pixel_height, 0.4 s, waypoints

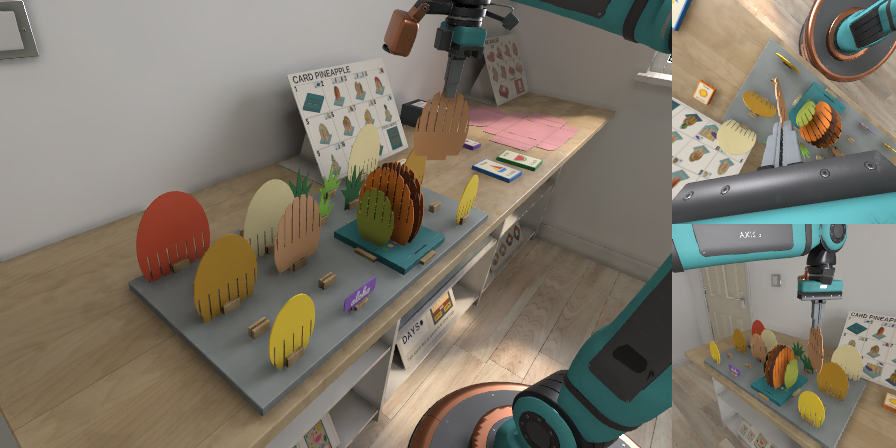R 244 206 852, 0 100 0, 16 0 -99, 1. Camera 520, 3 53 84, 100 -6 0

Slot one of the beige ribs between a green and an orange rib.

R437062373500557501499
